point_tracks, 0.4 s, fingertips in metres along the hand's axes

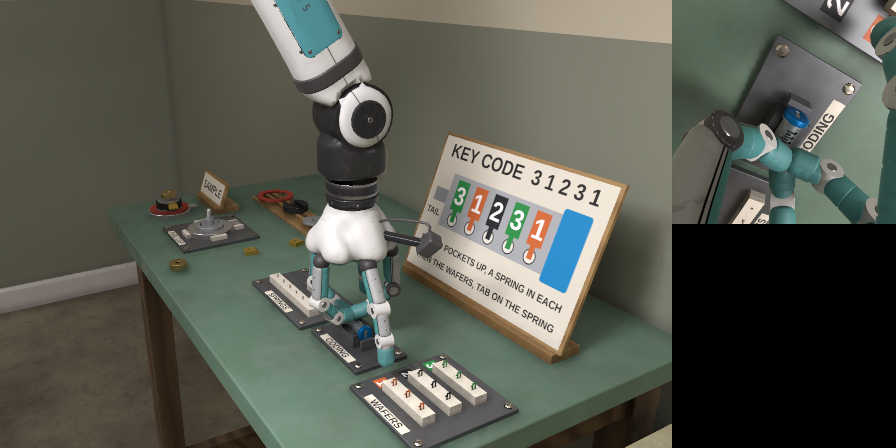R 19 115 796, 0 94 35, -100 3 -8, 0, tips 0 -5 132, 89 -29 145, 6 5 133, -5 5 134, -89 -29 145. Base. Camera 426, 0 -93 -36
0: (350.6, 225.3, 0.753)
1: (358.3, 316.7, 0.796)
2: (342.0, 317.4, 0.795)
3 thumb: (0.000, -0.005, 0.132)
4 index: (0.089, -0.029, 0.145)
5 middle: (0.006, 0.005, 0.133)
6 ring: (-0.005, 0.005, 0.134)
7 little: (-0.089, -0.029, 0.145)
base: (0.000, 0.000, 0.000)

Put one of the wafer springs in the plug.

0: (351.0, 225.5, 0.753)
1: (360.8, 316.8, 0.797)
2: (340.3, 317.8, 0.795)
3 thumb: (0.000, 0.008, 0.120)
4 index: (0.095, -0.031, 0.142)
5 middle: (-0.004, -0.006, 0.121)
6 ring: (0.005, -0.007, 0.121)
7 little: (-0.094, -0.031, 0.142)
